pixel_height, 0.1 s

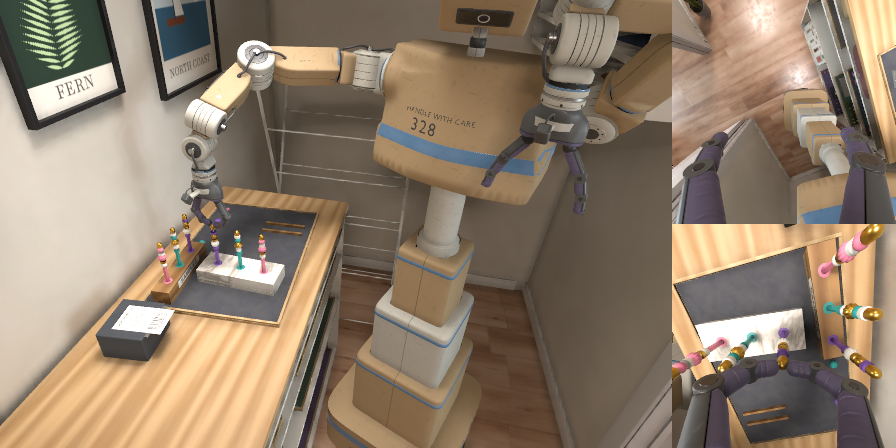R -313 632 943, 0 100 0, -91 1 41, 7, tips 0 -13 130, 0 10 131. L 340 321 611, 0 100 0, -82 0 57, 126, tips 0 75 146, 0 -74 147. Base. Camera 806, 2 54 84, 100 -4 0

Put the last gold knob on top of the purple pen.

R212227172500500500493t500502498i500496498 L531191485500500500500 B500500500
